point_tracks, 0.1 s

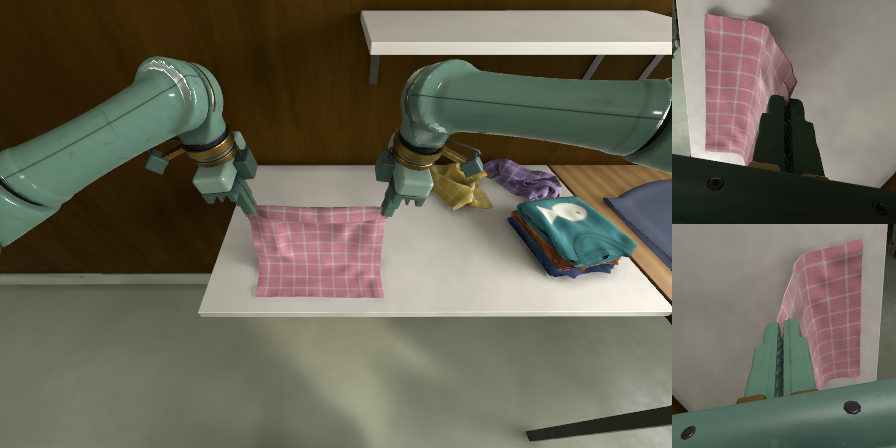R 95 -30 490, -14 58 80, -1 81 -59, 2. L -160 -34 493, 13 59 80, 1 -81 59, 3. Base. Head 0 48. Camera 1280, 0 -67 -74
0: (411.2, 155.6, 0.394)
1: (386.4, 202.2, 0.496)
2: (387.8, 211.7, 0.483)
10: (216.2, 152.9, 0.397)
11: (249.3, 200.1, 0.499)
12: (246.8, 209.4, 0.486)
base: (0.000, 0.000, 0.000)
head: (0.002, 0.836)

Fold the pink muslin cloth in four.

0: (407.8, 159.0, 0.415)
1: (384.7, 202.2, 0.519)
2: (385.7, 210.4, 0.508)
10: (222.2, 156.3, 0.418)
11: (252.9, 200.2, 0.521)
12: (251.0, 208.3, 0.509)
